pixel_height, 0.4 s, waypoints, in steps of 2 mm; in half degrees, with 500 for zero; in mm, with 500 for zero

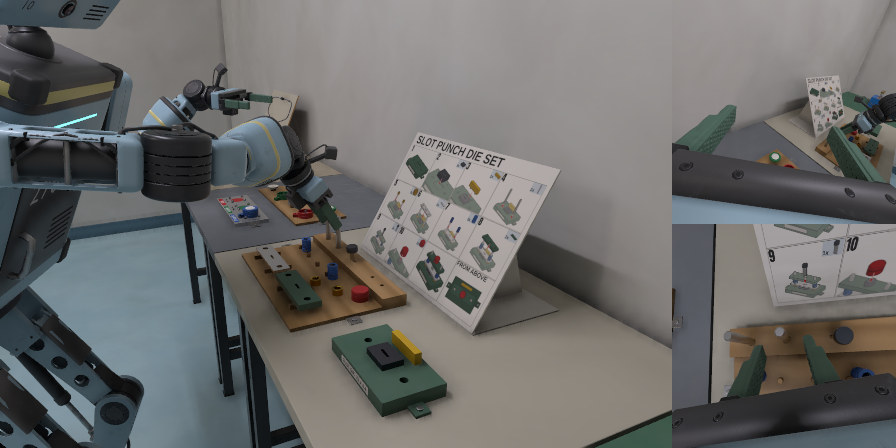R -23 365 1046, 46 84 28, 52 0 -85, 46. L -228 150 1467, 91 7 -41, -41 4 -91, 110. Camera 1260, -1 34 94, 100 2 0

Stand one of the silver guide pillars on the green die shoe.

R339235426500499500480 L256101555
